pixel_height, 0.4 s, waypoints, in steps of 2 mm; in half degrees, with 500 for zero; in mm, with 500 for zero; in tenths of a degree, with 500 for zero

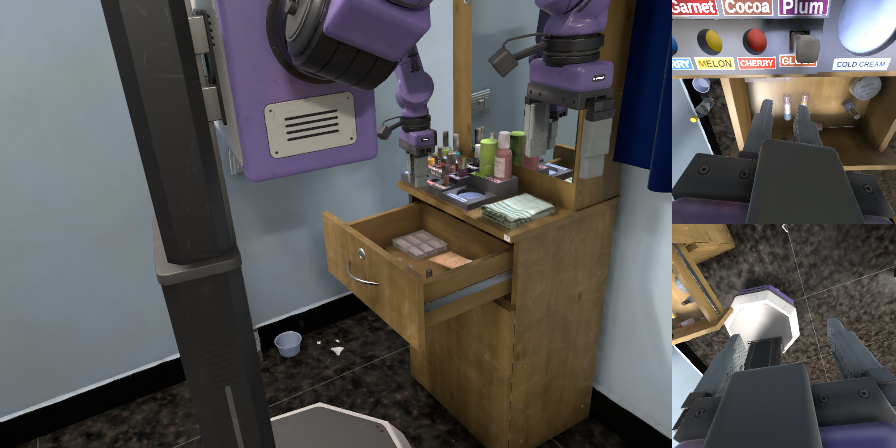R 276 240 677, 0 100 0, 33 0 -95, 94. L 152 450 1199, 1 100 -3, 29 -3 -96, 27. Base. Camera 1159, -4 41 91, 100 9 0

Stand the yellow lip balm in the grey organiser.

R561156460 L407251282489487538500 B500500500
